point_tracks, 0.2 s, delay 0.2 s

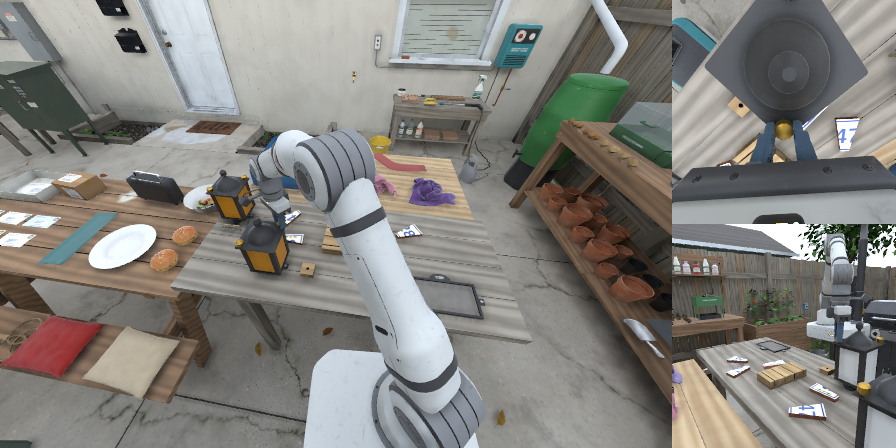R -196 -5 787, 0 69 72, -69 -52 51, 23. Base. Camera 760, 0 -69 -72
0: (272.2, 194.8, 0.700)
1: (282.7, 224.8, 0.776)
2: (275.8, 218.5, 0.798)
base: (0.000, 0.000, 0.000)

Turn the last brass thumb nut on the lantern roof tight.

0: (272.2, 194.8, 0.701)
1: (281.9, 227.1, 0.769)
2: (276.7, 216.5, 0.805)
